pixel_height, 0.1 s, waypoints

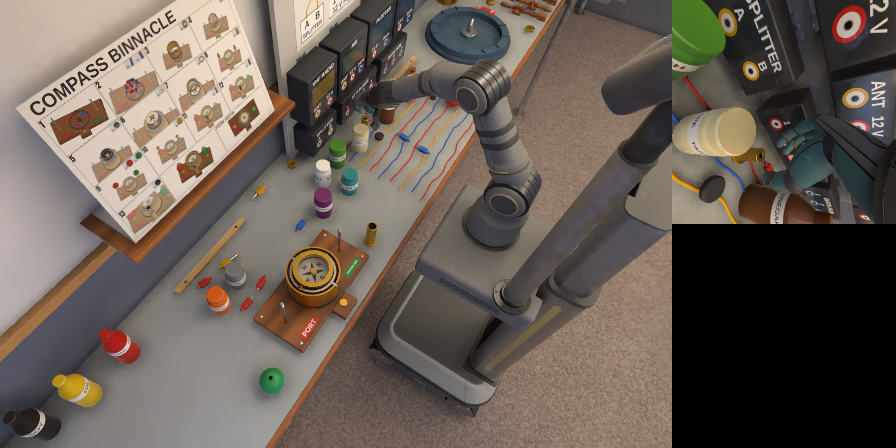R 111 971 1019, 28 90 33, -79 2 61, 35, tips 13 16 105, 20 63 105, 6 63 105. Base. Camera 1069, 1 85 53, 100 -1 0

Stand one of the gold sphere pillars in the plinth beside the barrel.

R364110084505490499501t500500500i500500500m500500500
